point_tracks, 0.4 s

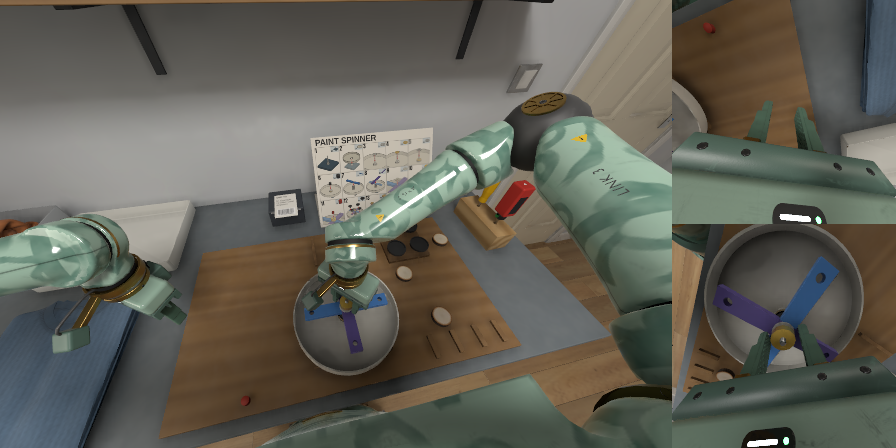R 23 174 502, 0 68 73, -83 -40 38, 40. L -320 172 431, 0 68 73, -95 -23 22, 32. Base. Head -12 47. Camera 602, 0 -68 -73
0: (347.0, 272.8, 0.414)
1: (356.7, 308.1, 0.490)
2: (334.0, 293.8, 0.513)
10: (126.1, 282.2, 0.343)
11: (158.5, 308.2, 0.437)
12: (179.7, 317.0, 0.426)
base: (0.000, 0.000, 0.000)
head: (-0.204, 0.822)

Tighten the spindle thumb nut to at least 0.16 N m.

0: (347.2, 273.1, 0.414)
1: (357.6, 296.9, 0.508)
2: (332.8, 305.6, 0.494)
10: (126.0, 282.3, 0.343)
11: (158.5, 308.3, 0.437)
12: (179.7, 317.0, 0.425)
